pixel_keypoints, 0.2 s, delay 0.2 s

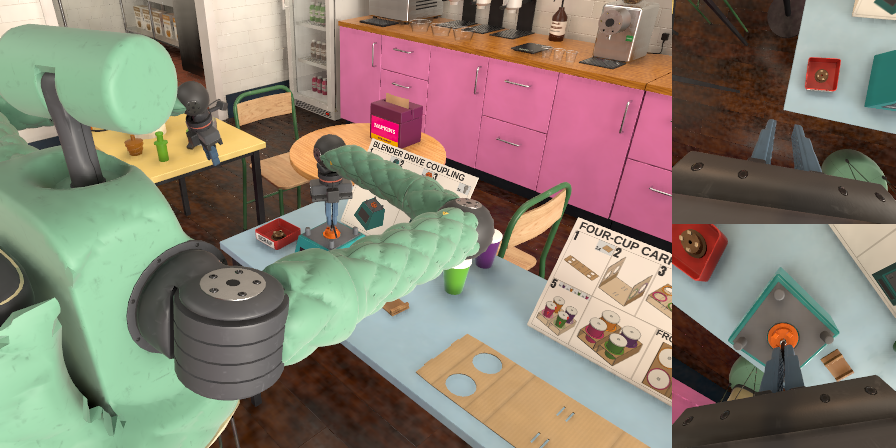R -12 -12 1518, 1 86 51, 99 -9 12, 4. L -357 -191 1567, 9 65 75, 63 55 -55, 24. Base. Camera 946, -1 -86 -51

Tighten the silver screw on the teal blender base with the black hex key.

R492436501490491505495494497 L366352500 B500500500
